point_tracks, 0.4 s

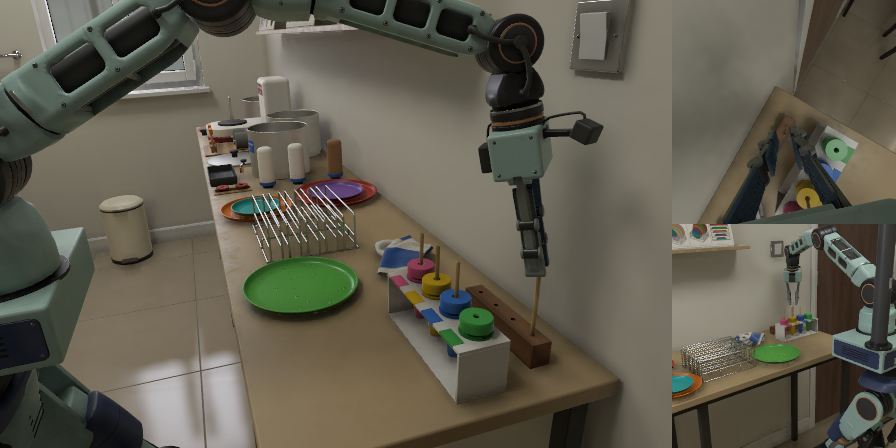R 274 45 670, 23 93 27, -48 35 -81, 22. Base. Camera 466, -5 -93 -37
0: (523.6, 171.4, 0.637)
1: (537.1, 249.6, 0.687)
2: (532.6, 262.1, 0.653)
base: (0.000, 0.000, 0.000)

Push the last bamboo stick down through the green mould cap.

0: (525.2, 183.2, 0.641)
1: (538.5, 260.1, 0.691)
2: (534.1, 273.1, 0.657)
